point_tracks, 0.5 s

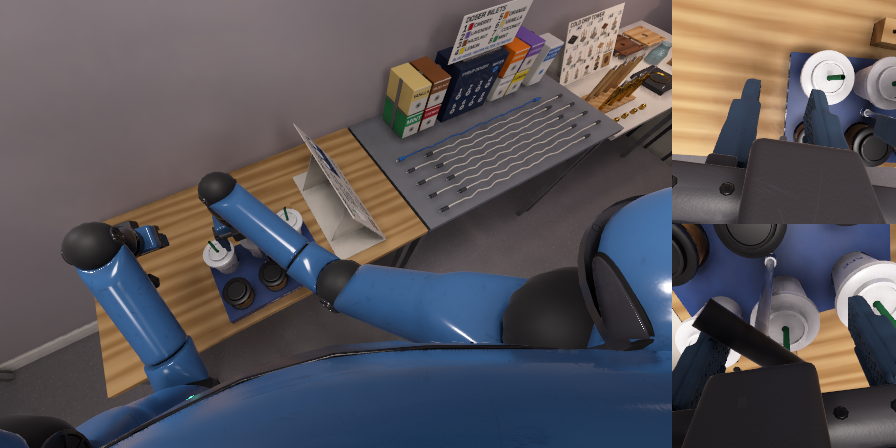R -242 40 793, 0 49 87, -93 32 -18, 94. L -424 47 676, -20 6 98, 91 -36 21, 36. Base. Head -14 60. Camera 950, 0 -50 -87
0: (232.3, 215.1, 0.688)
1: (266.2, 231.0, 0.803)
2: (224.9, 245.0, 0.782)
10: (126.3, 244.0, 0.559)
11: (164.7, 238.9, 0.682)
12: (139.7, 247.9, 0.670)
base: (0.000, 0.000, 0.000)
head: (-0.248, 1.050)

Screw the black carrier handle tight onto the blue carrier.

0: (240.1, 214.6, 0.697)
1: (265.4, 232.2, 0.809)
2: (239.5, 242.5, 0.794)
10: (125.9, 244.4, 0.558)
11: (164.4, 239.2, 0.681)
12: (139.3, 248.2, 0.670)
